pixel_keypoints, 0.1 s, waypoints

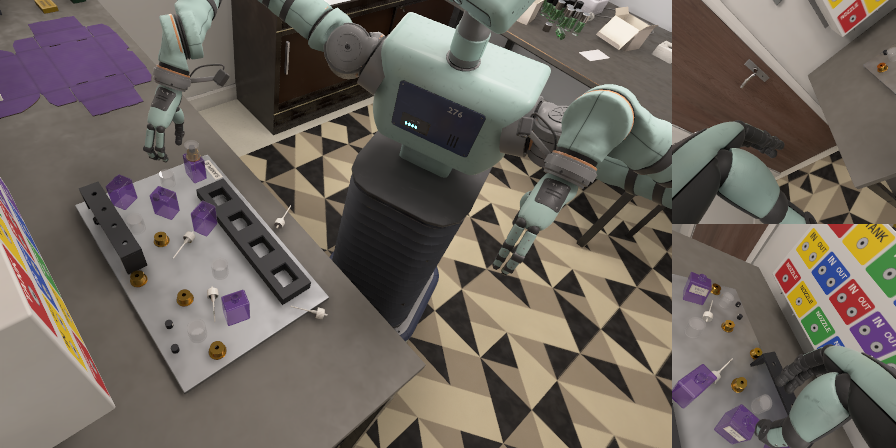R -320 -148 825, -13 62 77, -38 69 -62, 39, tips 13 16 104, 19 67 105, 5 69 105. L 259 27 634, -15 62 77, 49 -63 60, 81, tips 13 10 103, 18 -89 104, 3 -90 105. Base. Camera 784, 14 -62 -77

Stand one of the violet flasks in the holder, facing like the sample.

R316344543335405534318427542t500501499i500499500m500497500 L721449502685500502669565503 B500500500
